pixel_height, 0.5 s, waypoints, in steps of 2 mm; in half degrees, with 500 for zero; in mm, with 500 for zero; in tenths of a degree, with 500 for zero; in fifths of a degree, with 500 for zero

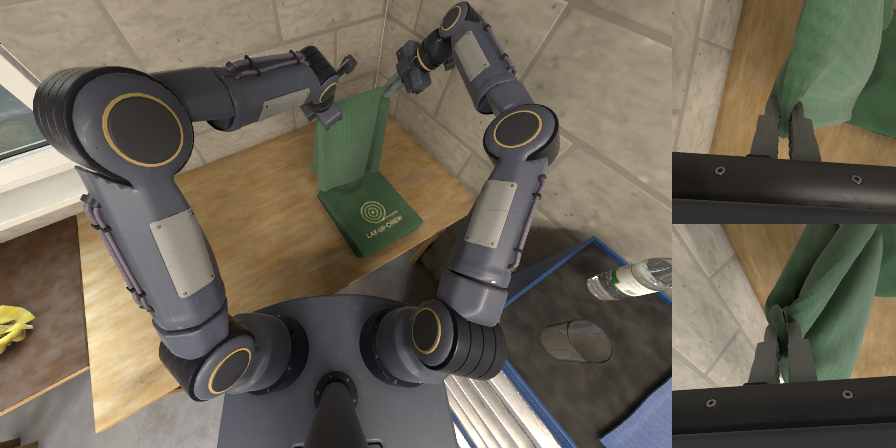R 148 433 681, -54 80 27, 27 47 -84, 7. L -35 432 573, 2 80 60, 60 47 -65, 8. Base. Head -2 61. Camera 1584, 0 88 48, 100 0 0

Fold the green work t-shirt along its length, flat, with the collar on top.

R381087573509502499499 L318111573503497508498 B500500500 E500500
